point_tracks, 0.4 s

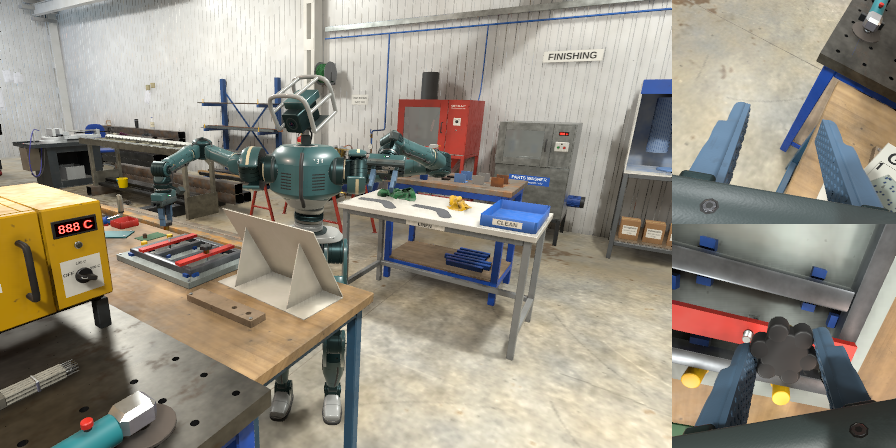R -677 -10 1628, -2 96 27, -11 26 -96, 42. L 130 -108 1173, -24 74 -63, -97 -10 24, 49. Base. Camera 619, 2 -96 -28
0: (162.4, 190.8, 1.596)
1: (169.2, 218.5, 1.658)
2: (161.2, 222.5, 1.598)
10: (386.6, 159.0, 1.249)
11: (368.2, 184.6, 1.181)
12: (392.2, 186.6, 1.165)
base: (0.000, 0.000, 0.000)

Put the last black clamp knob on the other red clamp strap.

0: (163.9, 199.6, 1.649)
1: (168.6, 226.3, 1.707)
2: (164.6, 229.9, 1.657)
10: (386.5, 158.8, 1.249)
11: (368.1, 184.4, 1.181)
12: (392.0, 186.4, 1.165)
